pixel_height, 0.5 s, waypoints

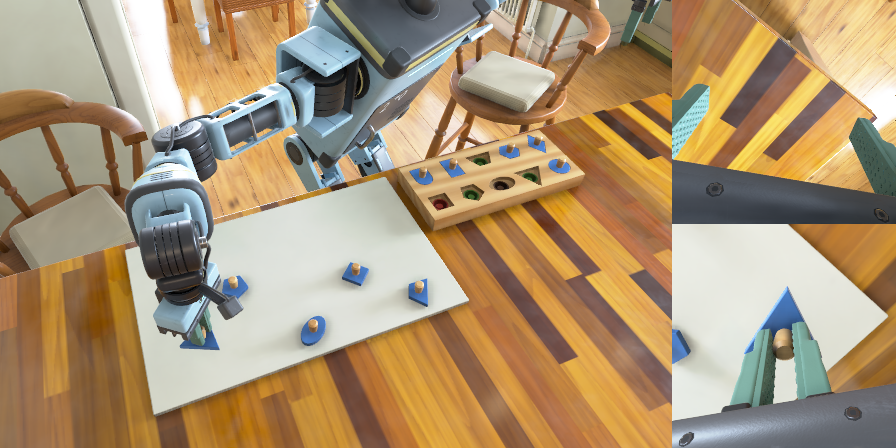R -218 749 441, -1 100 -1, -29 -1 -96, 15. L 705 608 1169, 0 100 0, 68 0 73, 110. Base. Camera 853, 0 74 67, 100 0 0

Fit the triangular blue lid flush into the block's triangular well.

R305273107502517500494 L637026245 B500500500
